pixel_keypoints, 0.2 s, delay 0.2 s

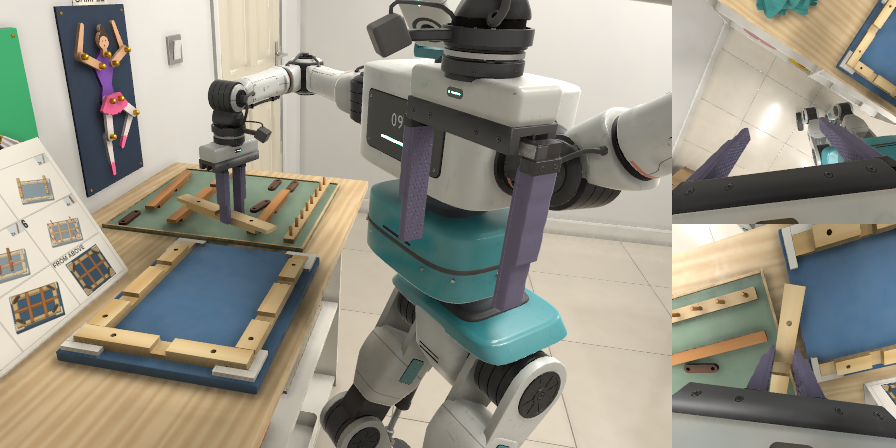R -228 -20 1149, -4 91 42, -57 32 -76, 31. L 110 30 485, -3 91 41, -46 -38 80, 128. Base. Camera 537, 3 -91 -41

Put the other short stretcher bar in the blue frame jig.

R410425445413504438409509456 L635358500
